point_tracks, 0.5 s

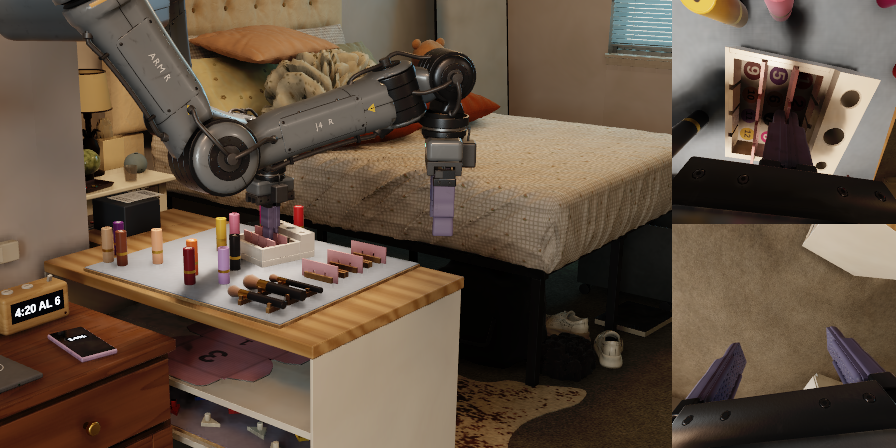R 153 -9 1475, 0 96 27, 5 -27 96, 94. L -142 20 2188, -1 97 26, 79 -15 59, 2. Base. Camera 1460, 0 -96 -27
0: (442.8, 135.7, 1.443)
1: (441.9, 227.3, 1.420)
2: (438.4, 207.1, 1.530)
10: (269.0, 178.3, 2.157)
11: (273.8, 231.6, 2.195)
12: (265.3, 233.2, 2.182)
base: (0.000, 0.000, 0.000)

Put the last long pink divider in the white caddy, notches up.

0: (443.0, 135.5, 1.443)
1: (442.2, 227.2, 1.420)
2: (438.6, 206.9, 1.530)
10: (269.0, 180.7, 2.158)
11: (276.1, 233.5, 2.200)
12: (263.1, 236.0, 2.180)
